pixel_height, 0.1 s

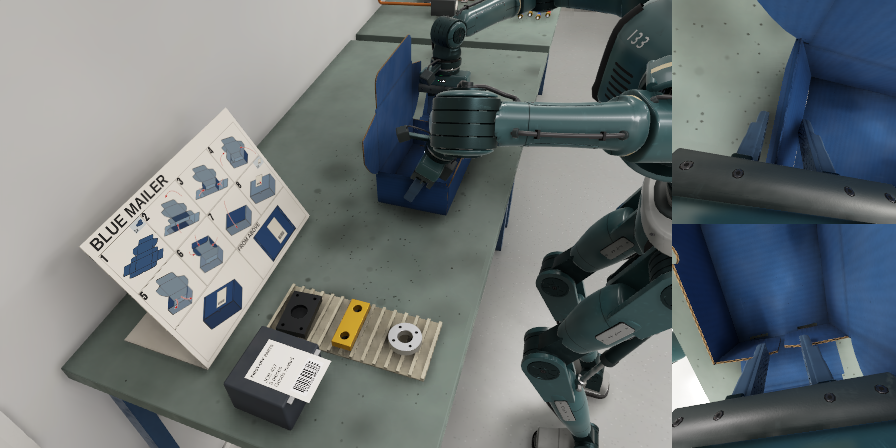R 183 688 1110, -6 99 -12, -91 -1 41, 38. L 91 722 894, -40 89 20, 42 -2 91, 37. Base. Camera 773, -7 67 74, 99 11 0

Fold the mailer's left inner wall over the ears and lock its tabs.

R441122077500500499501 L412190048499499502471 B500500500
